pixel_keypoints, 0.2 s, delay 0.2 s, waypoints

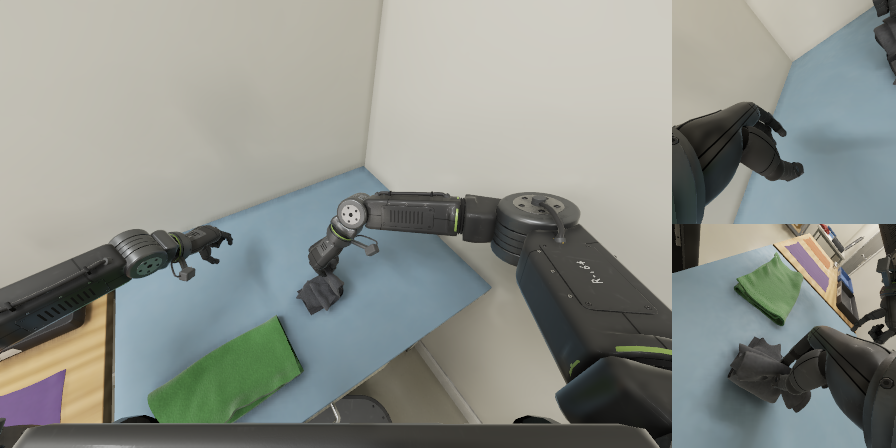R -24 126 621, 7 61 79, -89 40 -23, 1, tips 11 28 105, 14 45 106, 6 38 53, -8 36 47, -18 35 43. L -295 71 627, 7 51 86, -42 79 -44, 28, tips 13 -12 105, 13 -67 105, 5 -36 63, -8 -34 56, -18 -33 50. Base. Head 0 50. Camera 833, 0 -64 -77

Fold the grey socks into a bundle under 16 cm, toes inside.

R459564491474592493469596497t503520492i504482492m500500500r500500500l500500500 L361505500380553497393526503t500501500i500500500m500500500r500500499l499500499 B500500499
